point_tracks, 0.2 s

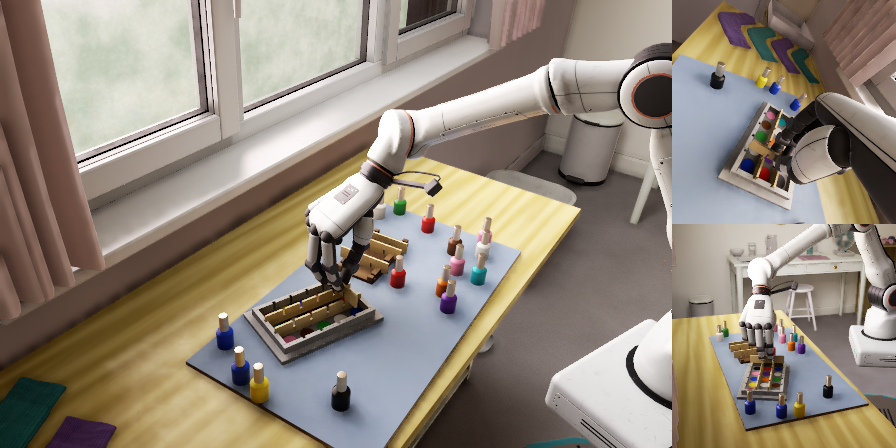R 7 101 1133, -5 87 49, -85 22 -49, 0, tips 21 57 176, 34 76 178, 9 77 177, -15 61 79, -31 60 72. Camera 782, 3 -84 -54
0: (342.3, 221.2, 1.075)
1: (343.1, 275.7, 1.138)
2: (334.1, 278.5, 1.128)
3: (0.021, 0.057, 0.176)
4: (0.034, 0.076, 0.178)
5: (0.009, 0.077, 0.177)
6: (-0.015, 0.061, 0.079)
7: (-0.031, 0.060, 0.072)

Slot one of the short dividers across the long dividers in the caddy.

0: (341.8, 223.8, 1.078)
1: (342.8, 278.1, 1.141)
2: (333.8, 280.9, 1.131)
3: (0.023, 0.074, 0.170)
4: (0.031, 0.067, 0.175)
5: (0.008, 0.069, 0.174)
6: (-0.015, 0.062, 0.079)
7: (-0.031, 0.059, 0.073)
